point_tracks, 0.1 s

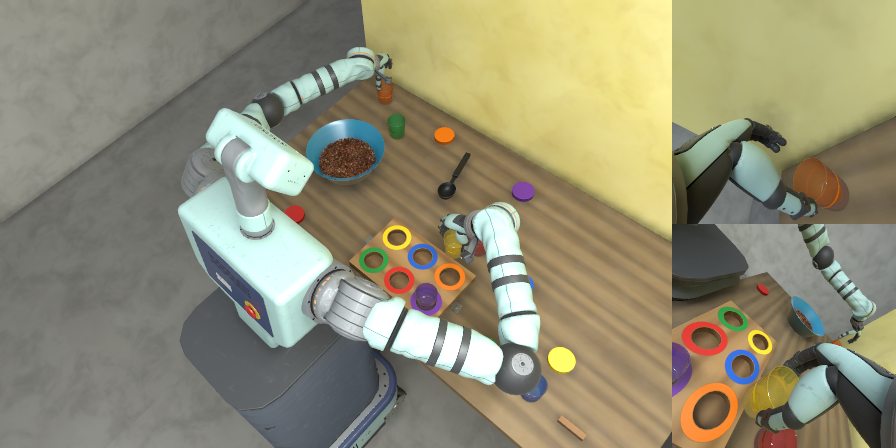R 279 40 1312, 13 54 83, -59 -63 50, 46, tips 13 8 105, 18 67 105, 4 68 105. L 147 -450 1698, 19 39 90, -36 88 -30, 70, tips 12 2 104, 18 -80 105, 3 -81 105. Base. Camera 1292, -13 -54 -83
0: (455.7, 211.6, 1.213)
1: (463.2, 249.1, 1.296)
2: (443.5, 231.0, 1.329)
3: (0.013, 0.008, 0.105)
4: (0.018, 0.067, 0.105)
5: (0.004, 0.068, 0.105)
10: (378.2, 49.2, 1.590)
11: (378.0, 87.5, 1.684)
12: (388.0, 63.8, 1.711)
13: (0.012, 0.002, 0.104)
14: (0.018, -0.080, 0.105)
15: (0.003, -0.081, 0.105)
base: (0.000, 0.000, 0.000)

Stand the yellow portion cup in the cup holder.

0: (436.3, 202.8, 1.231)
1: (444.0, 237.3, 1.319)
2: (426.8, 225.6, 1.343)
3: (0.013, 0.012, 0.105)
4: (0.018, 0.065, 0.105)
5: (0.004, 0.066, 0.105)
14: (0.018, -0.081, 0.105)
